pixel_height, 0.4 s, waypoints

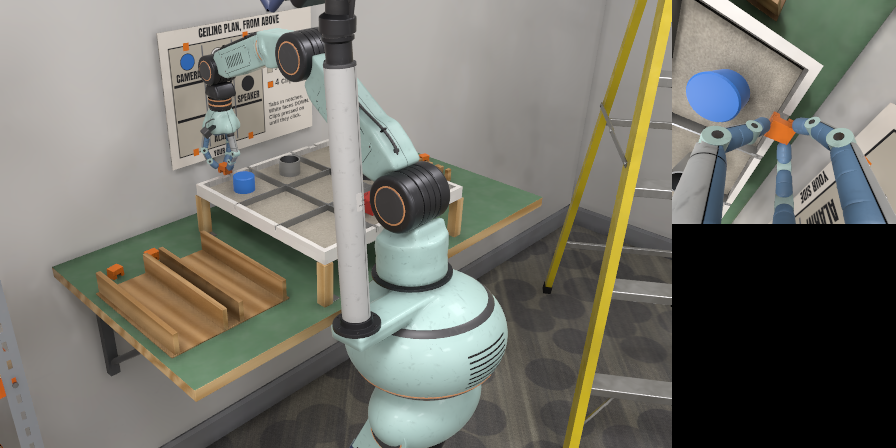R -295 717 1706, -2 100 2, -69 -3 72, 28, tips 0 -26 147, 18 9 148, -16 10 148. Base. Camera 891, 0 47 88, 100 0 0

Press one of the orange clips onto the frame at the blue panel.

R223162170500500500485t500509497i486493494m514494494 B500500500
